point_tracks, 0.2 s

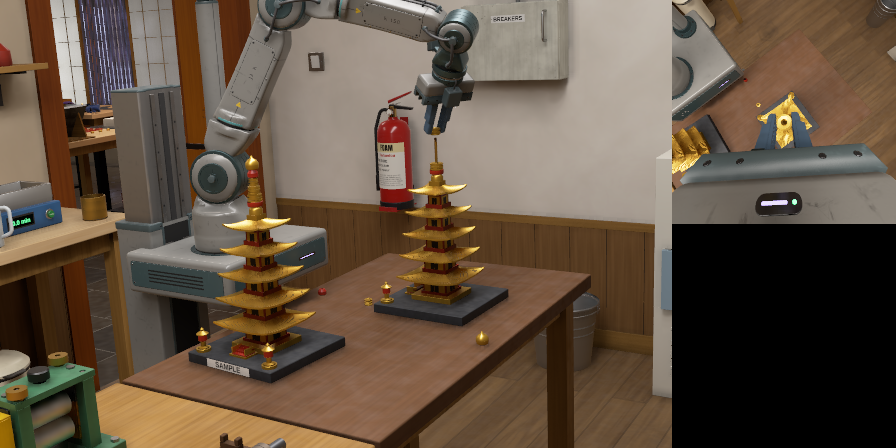R 207 -204 1912, -13 76 64, 92 -14 36, 21. Base. Camera 631, -6 -97 -22
0: (446.0, 76.3, 1.835)
1: (425.5, 126.6, 1.904)
2: (442.6, 124.5, 1.919)
base: (0.000, 0.000, 0.000)

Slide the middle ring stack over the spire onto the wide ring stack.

0: (446.2, 82.4, 1.837)
1: (430.0, 131.8, 1.911)
2: (438.6, 130.8, 1.918)
